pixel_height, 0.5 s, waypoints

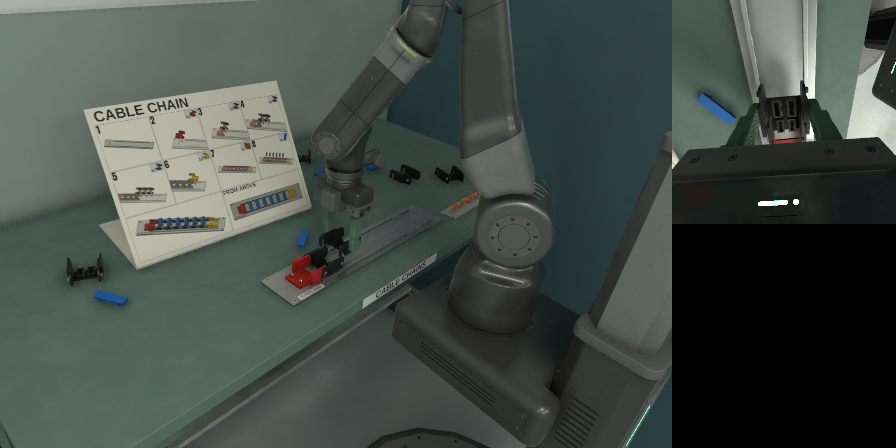R 52 538 841, 4 100 -4, 72 -5 -69, 56. Base. Camera 593, 4 52 86, 100 -8 0

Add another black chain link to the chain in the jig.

R341240049500500500490 B500500500
